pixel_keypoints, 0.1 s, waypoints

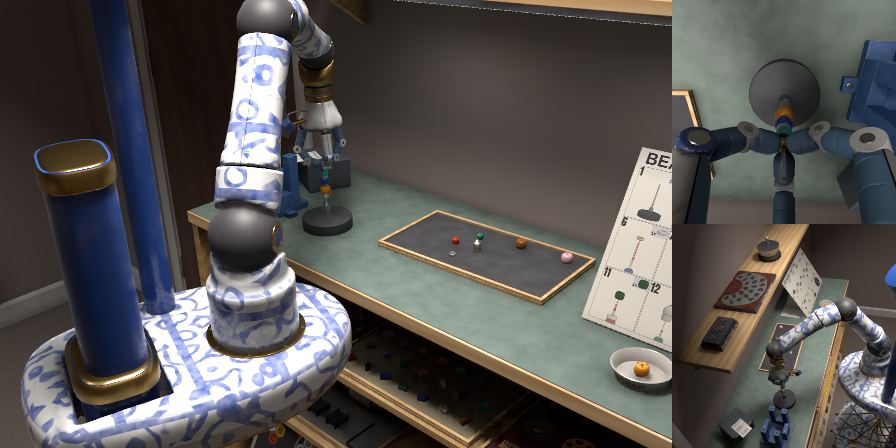R -27 -122 1593, 6 91 41, -27 -38 88, 8, tips 0 -12 132, 10 6 132, -11 6 132. Base. Camera 694, -5 -91 -42

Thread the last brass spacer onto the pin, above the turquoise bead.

R483335500488418502486414498t500503498i495497496m506496495 B500500500
